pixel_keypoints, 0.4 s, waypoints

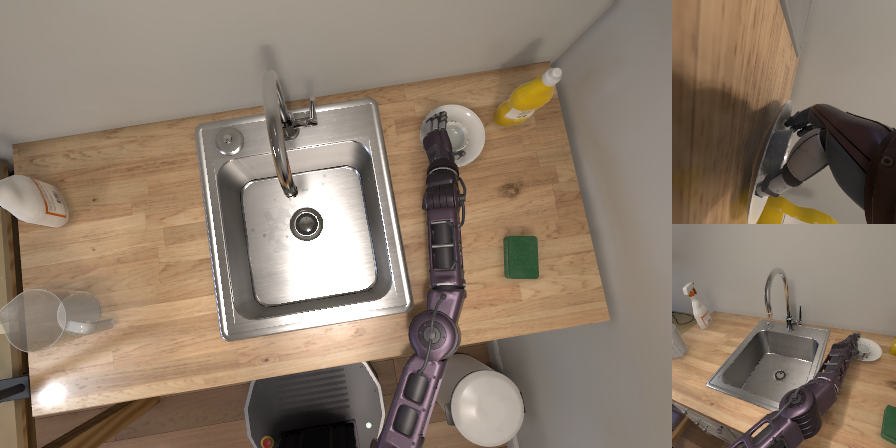R 259 -198 986, 63 -45 63, -61 -79 5, 81, tips 14 -7 104, 17 88 104, 3 88 105, -11 88 102, -23 86 87. Camera 1890, 0 -12 -99

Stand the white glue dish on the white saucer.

R585396490625394491598343491t500495499i500501500m500501500r500502500l500502499
